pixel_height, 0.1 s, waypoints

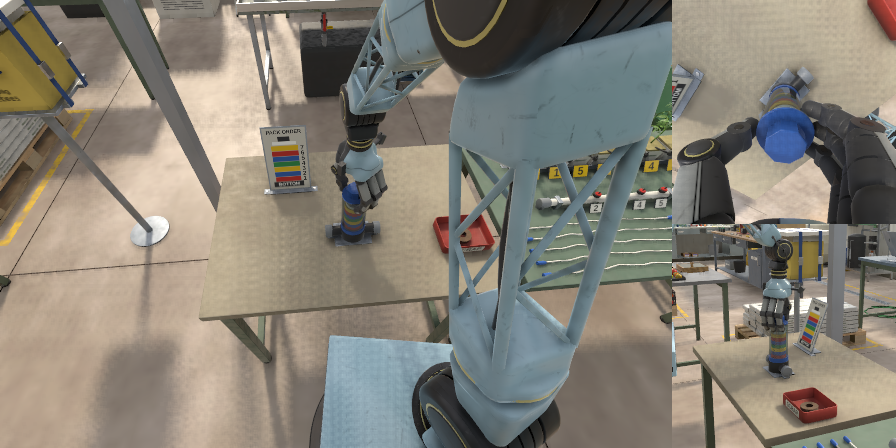R 54 632 549, 0 100 0, 71 0 -71, 67, tips 0 -45 176, 30 32 177, 0 46 178, -30 36 178. Camera 828, 0 82 58, 100 0 0

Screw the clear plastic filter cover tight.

R355193197500504500486t500499500i500500499m500501500r500501500
